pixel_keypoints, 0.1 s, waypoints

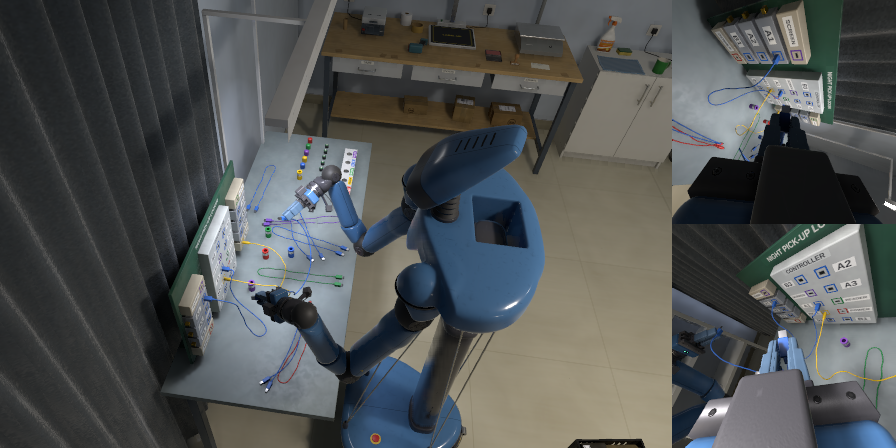R -177 -31 1817, -72 68 -14, -37 -21 90, 15. L -233 232 1560, -65 -11 75, -15 -95 -26, 15. Base. Camera 1686, 5 -70 -71

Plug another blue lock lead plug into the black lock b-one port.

R462464506437496514437493506 L433617504409603501409612497 B500500500
